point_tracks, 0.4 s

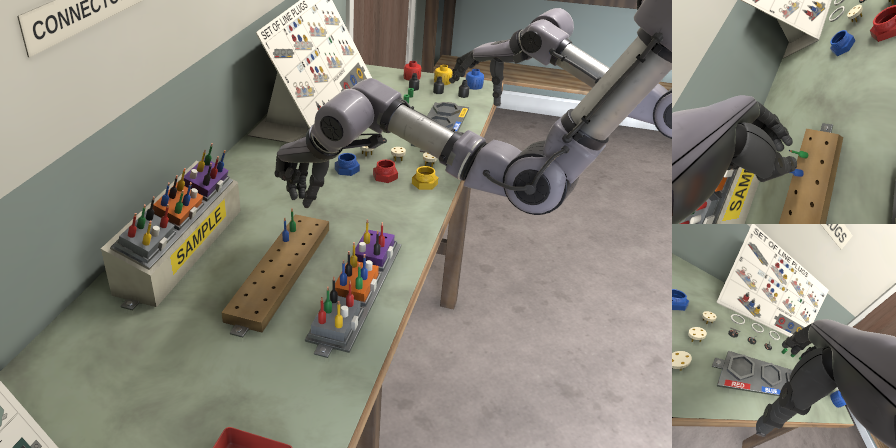R 321 -310 1605, -19 73 65, -74 -54 39, 96, tips 15 -12 123, 26 105 124, 5 106 125, -16 106 122, -40 102 103. L -60 -52 1290, -17 87 47, 50 49 -72, 16, tips 15 -31 125, 22 -63 126, 5 -63 125, -11 -40 66, -27 -38 60. Base. Camera 786, 0 -83 -56
0: (492.7, 40.5, 1.526)
1: (496.2, 99.8, 1.582)
2: (454.7, 76.2, 1.628)
3: (0.015, -0.012, 0.123)
4: (0.026, 0.105, 0.124)
5: (0.005, 0.106, 0.125)
6: (-0.016, 0.106, 0.122)
7: (-0.040, 0.102, 0.103)
10: (312.5, 134.8, 1.234)
11: (306.8, 199.6, 1.277)
12: (297.7, 190.6, 1.303)
13: (0.015, -0.031, 0.125)
14: (0.022, -0.063, 0.126)
15: (0.005, -0.063, 0.125)
16: (-0.011, -0.040, 0.066)
17: (-0.027, -0.038, 0.060)
base: (0.000, 0.000, 0.000)

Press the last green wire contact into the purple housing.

0: (492.9, 40.6, 1.527)
1: (496.5, 99.9, 1.582)
2: (454.9, 76.3, 1.628)
10: (303.1, 155.8, 1.269)
11: (298.0, 218.3, 1.311)
12: (288.7, 209.4, 1.337)
14: (0.022, -0.062, 0.126)
16: (-0.012, -0.040, 0.065)
17: (-0.027, -0.038, 0.059)
